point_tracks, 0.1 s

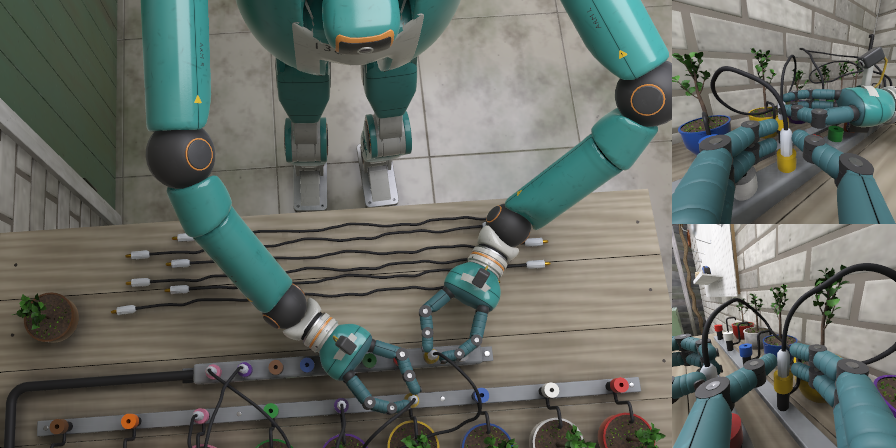R 107 262 1112, 81 57 -15, -59 76 -28, 13, tips 0 -16 145, 12 14 146, -12 15 146. L 161 196 1140, -52 83 -21, -85 -48 21, 14, tips 0 17 145, 12 -14 146, -12 -14 146. Base. Camera 1221, 0 -27 -96
0: (341.5, 347.5, 1.130)
1: (411.0, 385.0, 1.117)
2: (398.9, 403.0, 1.107)
3: (0.000, -0.016, 0.145)
4: (0.012, 0.014, 0.146)
5: (-0.012, 0.015, 0.146)
10: (474.1, 283.3, 1.165)
11: (428.1, 342.4, 1.144)
12: (447.2, 353.6, 1.136)
13: (0.000, 0.017, 0.145)
14: (0.012, -0.014, 0.146)
15: (-0.012, -0.014, 0.146)
base: (0.000, 0.000, 0.000)

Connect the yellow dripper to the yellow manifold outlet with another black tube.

0: (329.0, 337.6, 1.129)
1: (398.8, 374.6, 1.118)
2: (384.8, 394.7, 1.108)
3: (0.000, -0.019, 0.145)
4: (0.012, 0.016, 0.146)
5: (-0.012, 0.016, 0.146)
10: (477.8, 275.6, 1.171)
11: (430.9, 333.7, 1.150)
12: (452.2, 346.1, 1.143)
13: (0.000, 0.019, 0.146)
14: (0.012, -0.016, 0.147)
15: (-0.012, -0.017, 0.146)
